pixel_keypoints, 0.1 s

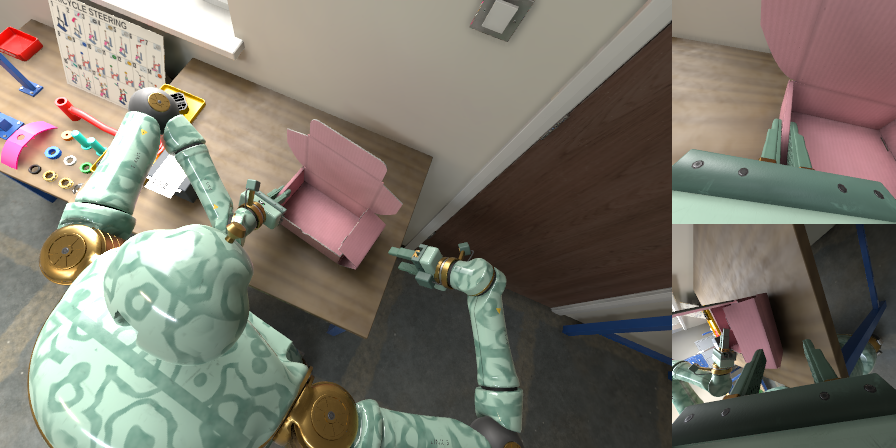R 160 89 811, -65 -13 74, 50 66 56, 52. L -143 -88 883, 45 -49 75, 82 56 -13, 9. Base. Camera 1641, 10 -37 -93

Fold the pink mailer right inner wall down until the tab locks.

R598560509550531505562559510 L420481502451454502444448501 B500500500
